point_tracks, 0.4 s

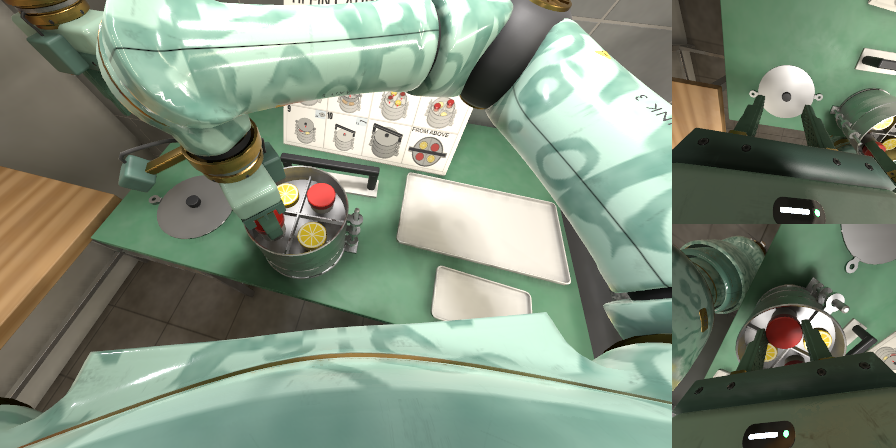R -106 -11 340, 1 46 89, -55 -74 39, 48. L -321 -189 368, 0 46 89, 96 25 -13, 52. Base. Camera 435, 0 -46 -89
0: (232.4, 159.4, 0.233)
1: (274.9, 232.8, 0.327)
2: (255.9, 200.3, 0.353)
10: (60.1, 13.7, 0.261)
11: (158.4, 112.3, 0.363)
12: (121.4, 104.1, 0.373)
base: (0.000, 0.000, 0.000)

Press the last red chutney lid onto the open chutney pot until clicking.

0: (237.0, 168.1, 0.245)
1: (274.7, 233.1, 0.341)
2: (260.0, 207.9, 0.362)
10: (60.5, 13.7, 0.262)
11: (158.7, 112.2, 0.363)
12: (121.6, 104.0, 0.373)
